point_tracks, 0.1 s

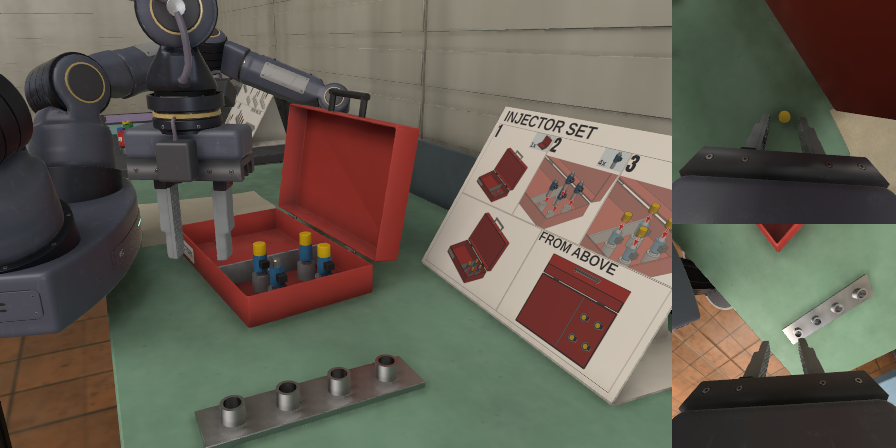R -139 22 553, 1 95 32, 99 3 -11, 40. L -11 -44 1162, -3 99 -10, -99 -2 10, 40. Base. Camera 382, -1 -94 -33
0: (187.7, 126.0, 0.514)
1: (170.4, 243.5, 0.556)
2: (227.5, 245.4, 0.549)
10: (331.7, 147.7, 1.174)
11: (315.9, 202.3, 1.165)
12: (343.7, 202.9, 1.159)
base: (0.000, 0.000, 0.000)

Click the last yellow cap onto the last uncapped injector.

0: (187.8, 126.0, 0.514)
1: (170.5, 243.5, 0.556)
2: (227.6, 245.4, 0.549)
10: (330.9, 158.5, 1.172)
11: (315.1, 213.3, 1.163)
12: (343.0, 214.0, 1.157)
